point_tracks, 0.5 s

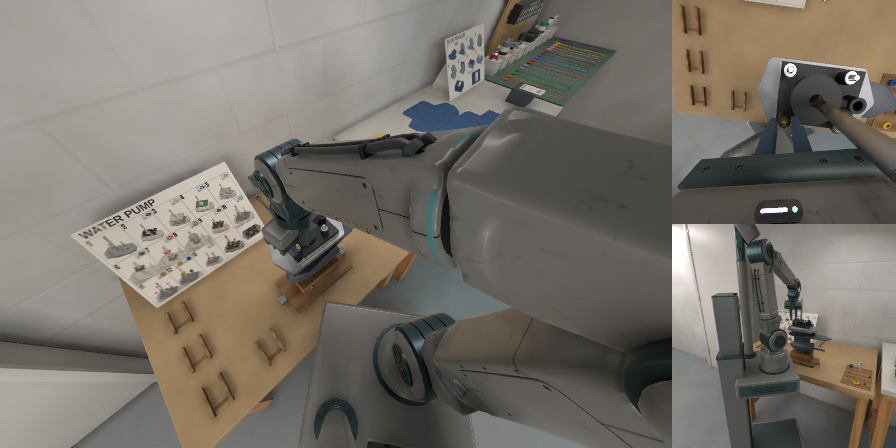R -86 47 491, -9 53 85, 58 -66 47, 19. Base. Head 9 55. Camera 740, 0 -58 -82
0: (292.1, 214.0, 0.389)
1: (289.9, 251.2, 0.481)
2: (301.8, 238.4, 0.500)
base: (0.000, 0.000, 0.000)
head: (0.153, 0.958)

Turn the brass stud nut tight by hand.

0: (285.1, 217.1, 0.386)
1: (288.6, 245.0, 0.490)
2: (302.1, 244.8, 0.491)
